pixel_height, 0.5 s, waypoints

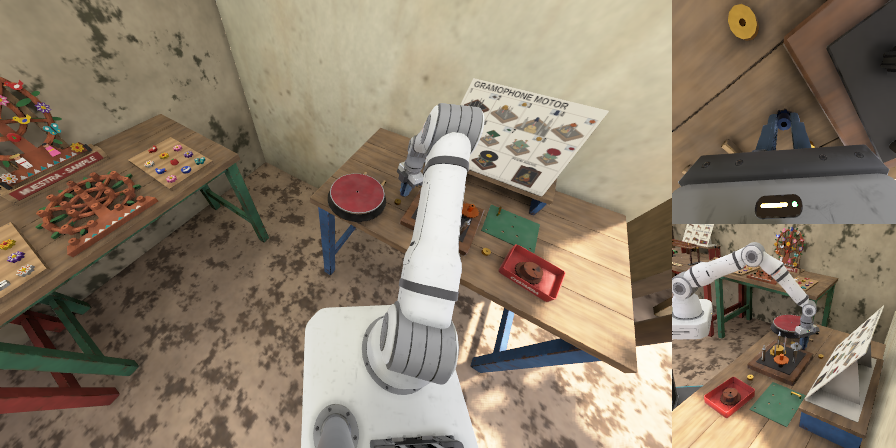R 299 720 694, 0 100 -1, 43 -1 -90, 18. Base. Camera 740, 0 81 58, 100 0 0

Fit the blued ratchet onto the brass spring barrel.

R408187053500500500482 B500500500
